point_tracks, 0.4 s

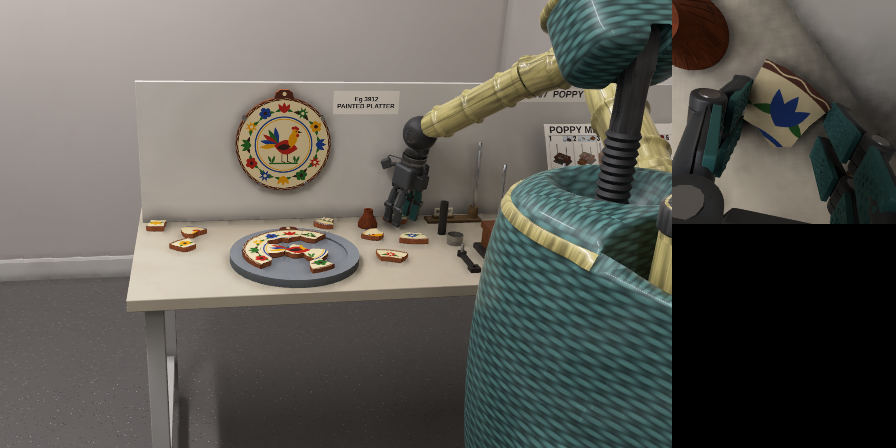R 171 -24 1965, -16 87 47, 70 -23 68, 58. Base. Camera 711, 4 -93 -36
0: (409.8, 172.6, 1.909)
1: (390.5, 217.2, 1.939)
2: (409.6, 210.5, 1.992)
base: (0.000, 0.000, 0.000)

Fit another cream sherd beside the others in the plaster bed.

0: (410.6, 160.9, 1.853)
1: (391.1, 206.4, 1.887)
2: (411.1, 201.0, 1.932)
